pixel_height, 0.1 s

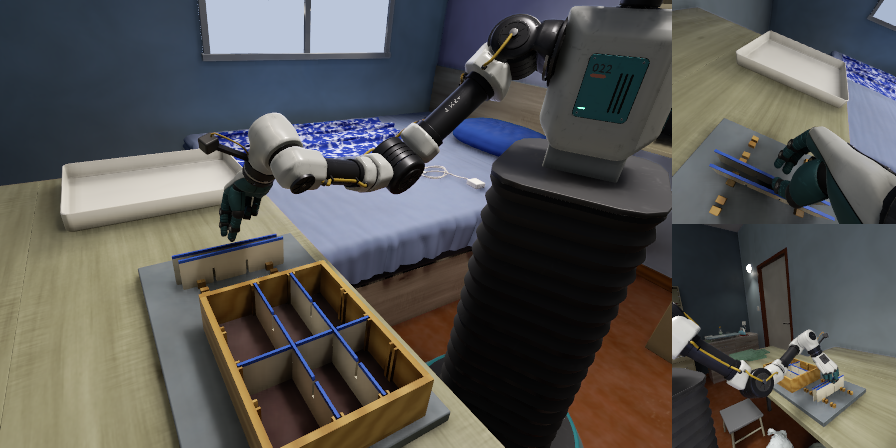R -186 402 676, -18 94 -28, -45 18 87, 11, tips 15 34 124, 23 60 126, 6 60 125, -10 40 66, -21 39 60. Base. Camera 512, 2 48 87, 100 -5 0

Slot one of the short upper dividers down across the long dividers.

R230237097500500500499t500500500i500500500m500500500r500500500l500500500 B500500500
